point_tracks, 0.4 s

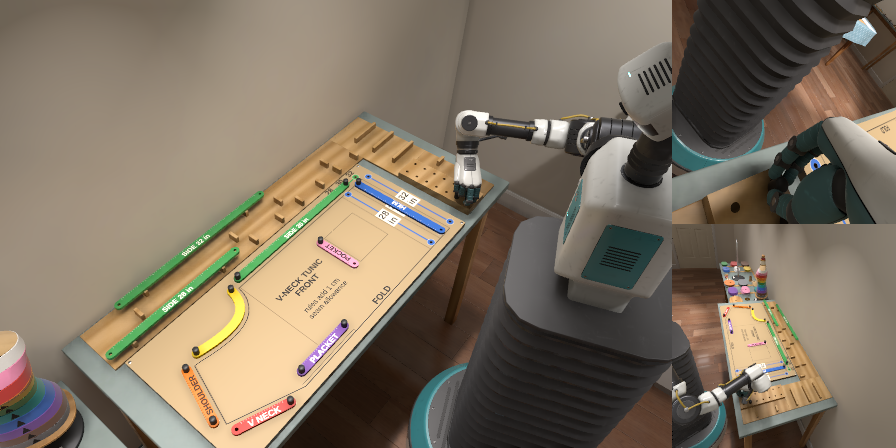R 393 -78 1703, 0 69 72, 1 72 -69, 9, tips 15 35 124, 24 57 125, 6 60 125, -10 40 60, -21 40 55. Base. Camera 1248, 0 -66 -75
0: (474.3, 166.2, 1.616)
1: (466.4, 193.6, 1.713)
2: (468.0, 200.2, 1.693)
3: (0.015, 0.035, 0.124)
4: (0.024, 0.057, 0.125)
5: (0.006, 0.060, 0.125)
6: (-0.010, 0.040, 0.060)
7: (-0.021, 0.040, 0.055)
base: (0.000, 0.000, 0.000)

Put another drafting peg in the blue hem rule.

0: (474.2, 156.6, 1.572)
1: (466.4, 186.2, 1.666)
2: (467.4, 190.9, 1.652)
3: (0.016, 0.042, 0.122)
4: (0.023, 0.055, 0.124)
5: (0.006, 0.056, 0.123)
6: (-0.010, 0.041, 0.058)
7: (-0.021, 0.041, 0.053)
